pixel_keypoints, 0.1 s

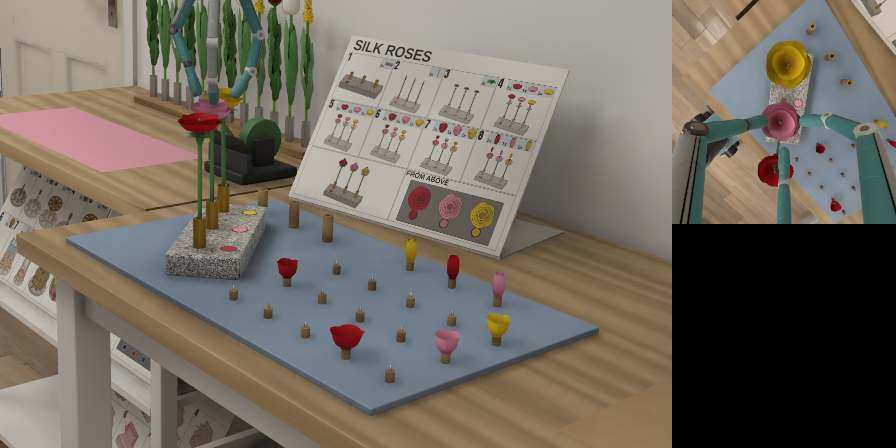R -165 -181 1493, -5 95 30, 88 18 -44, 46, tips 0 -29 199, 25 15 200, -25 15 200. Base. Camera 515, 5 -95 -30

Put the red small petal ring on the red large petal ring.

R391147473368277475411286473t500500500i500500500m500500500 B500500500
